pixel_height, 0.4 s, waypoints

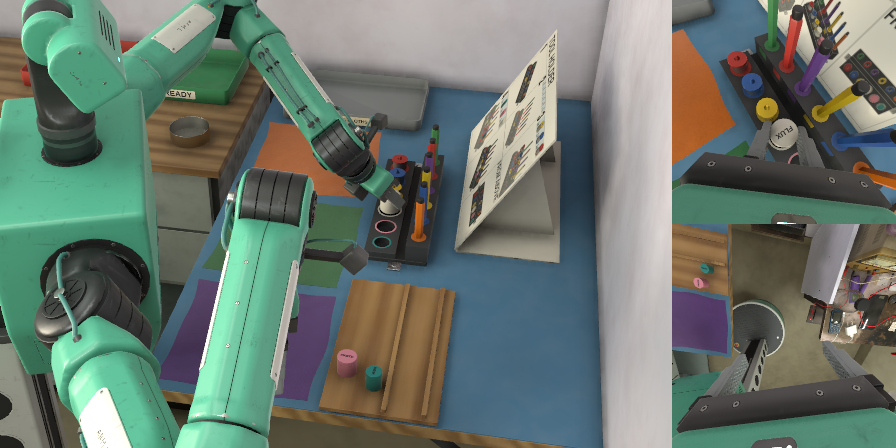R -79 824 843, -8 100 -1, 16 0 -99, 110. L 104 1105 1541, 48 79 38, 63 -1 -78, 37. Base. Camera 1158, 0 60 80, 100 0 0

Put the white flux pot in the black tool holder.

R267347335 L389200043500500500497
